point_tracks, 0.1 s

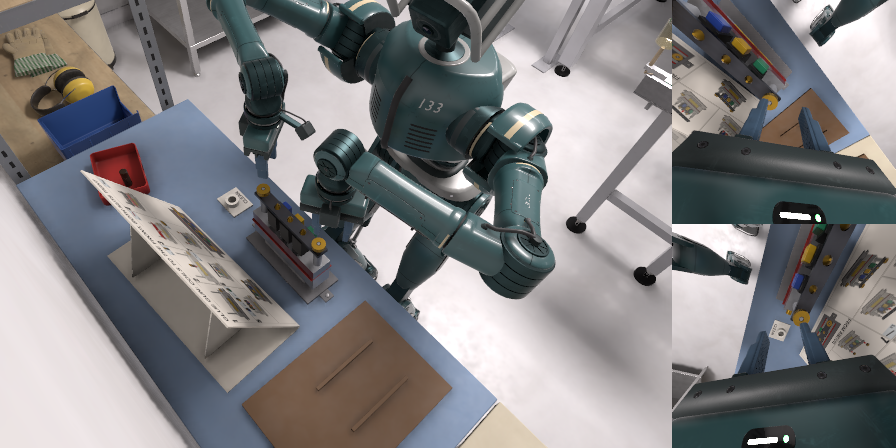R -138 -122 982, -8 56 83, -22 80 -56, 44. L -7 12 912, -6 56 83, 97 24 -9, 44. Base. Camera 984, 6 -55 -83
0: (263.5, 117.4, 0.883)
1: (270.9, 150.2, 1.000)
2: (261.1, 173.5, 0.964)
10: (334.9, 189.9, 0.812)
11: (347.9, 233.7, 0.909)
12: (314.5, 225.5, 0.915)
base: (0.000, 0.000, 0.000)

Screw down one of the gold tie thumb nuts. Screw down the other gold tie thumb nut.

0: (269.6, 93.5, 0.887)
1: (276.9, 129.1, 1.004)
2: (267.4, 151.5, 0.968)
10: (360.2, 177.4, 0.798)
11: (370.8, 223.2, 0.895)
12: (336.7, 215.0, 0.901)
